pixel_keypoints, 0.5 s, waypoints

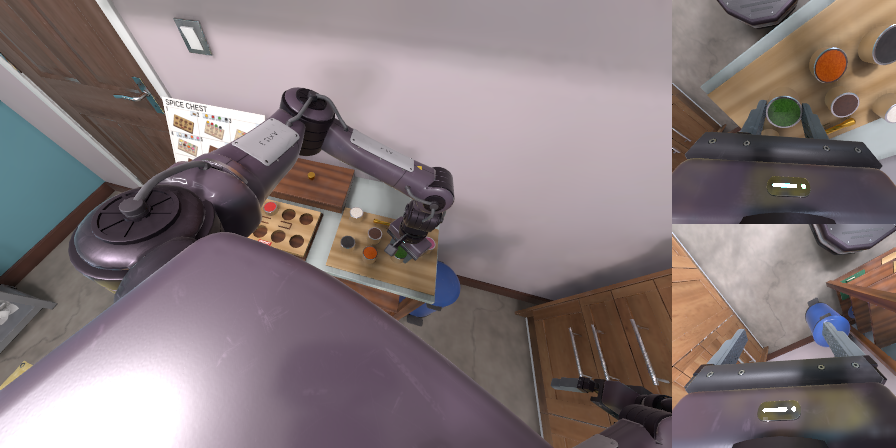R 548 395 487, 0 52 85, -77 -55 34, 110. L 197 87 691, 0 52 86, -60 -69 41, 49. Base. Head 40 58. Camera 726, 0 -52 -85

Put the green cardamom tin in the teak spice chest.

R816786500 L510470544504494534514512541 B500500500
